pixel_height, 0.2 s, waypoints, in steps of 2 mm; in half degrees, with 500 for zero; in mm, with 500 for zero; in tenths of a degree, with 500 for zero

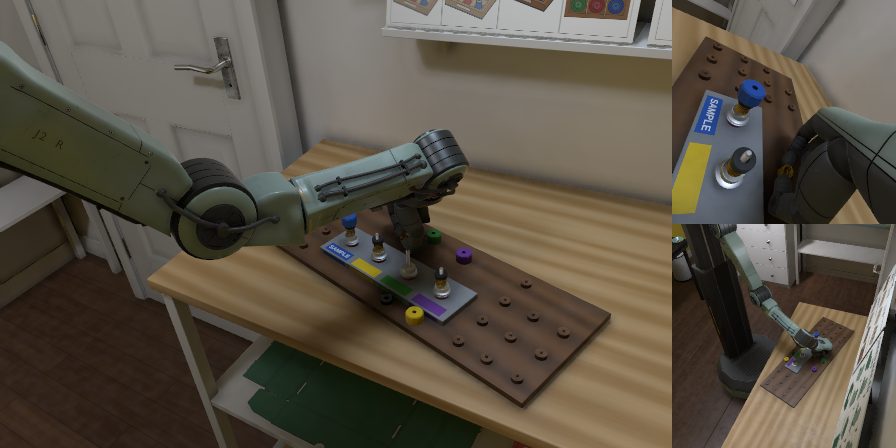R 50 660 875, 0 100 0, -23 0 97, 3, tips 22 39 128, 25 70 130, 8 52 81, -13 49 73. Base. Camera 1473, -7 57 82, 99 12 0

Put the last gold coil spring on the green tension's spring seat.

R405239409500500500497t500503499i501496499m500501497r500501497 B500500500
